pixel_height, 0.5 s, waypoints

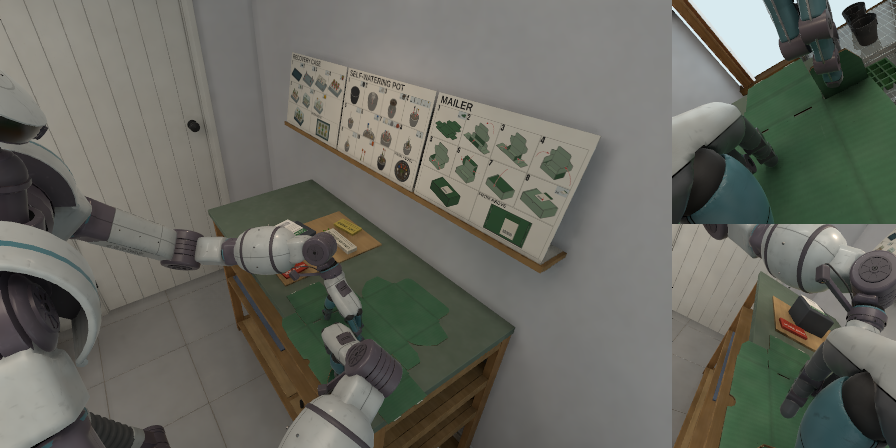R -11 792 588, -8 96 26, -33 -27 91, 25, tips 22 26 153, 23 89 155, 9 54 93. L 17 848 734, 1 100 0, -69 1 72, 86, tips 21 16 150, 22 -126 154, 9 -55 93. Base. Camera 866, 0 55 84, 100 1 0

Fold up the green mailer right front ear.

R335374055478488491487t500509500i501490500m500500500 L343332002500500501485t500493502i501513503m500500500 B500500500
